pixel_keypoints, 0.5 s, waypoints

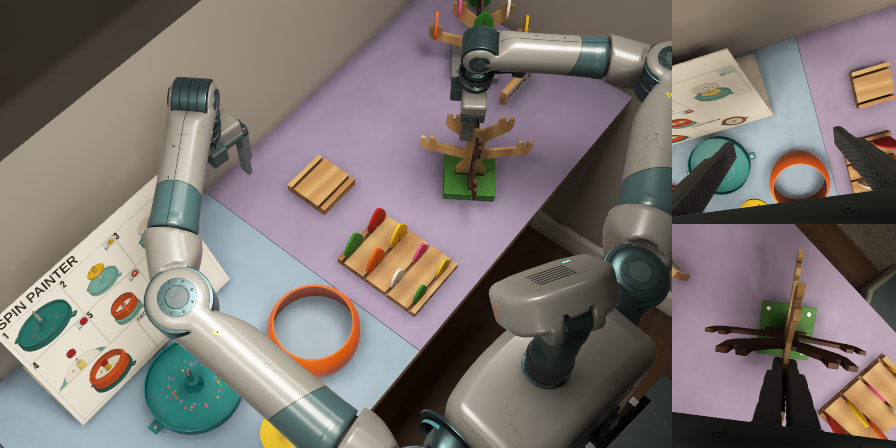R 277 -195 1811, 2 51 86, -8 86 -51, 6. L -224 -69 1598, 3 52 86, 75 -58 33, 128. Camera 1636, -3 -51 -86

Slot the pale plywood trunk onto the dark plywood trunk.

R633313505628361504628372506 L371388501412412501350477501
